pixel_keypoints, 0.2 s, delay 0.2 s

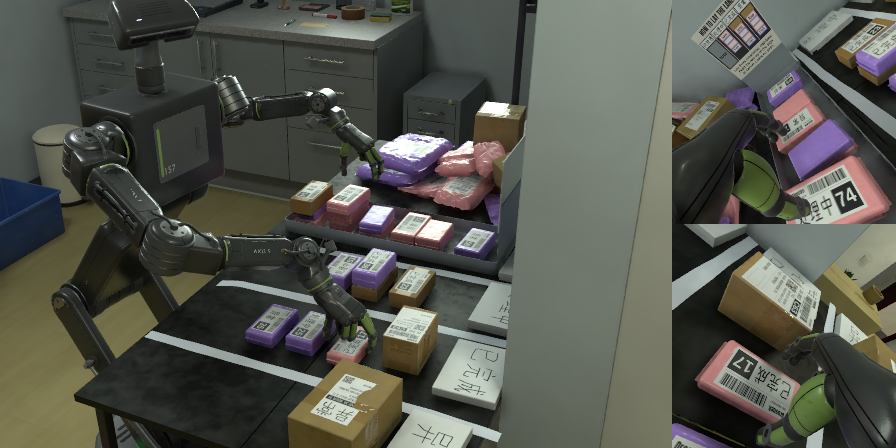R 27 252 1786, 1 89 45, 89 20 -41, 87, tips 15 -6 124, 23 96 125, 7 96 125, -10 42 60, -22 41 54. L 66 -139 2284, 9 90 42, -88 -13 46, 82, tips 15 1 124, 24 -96 125, 6 -96 125, -10 -40 66, -21 -39 59. Base. Camera 1073, -2 -89 -45

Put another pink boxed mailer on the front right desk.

R506546480489615479531627480t500503501i500501500m500500500r500499504l500499503 L504375513492433513526439512t500501500i500500500m500500500r500500500l500500500 B500500500
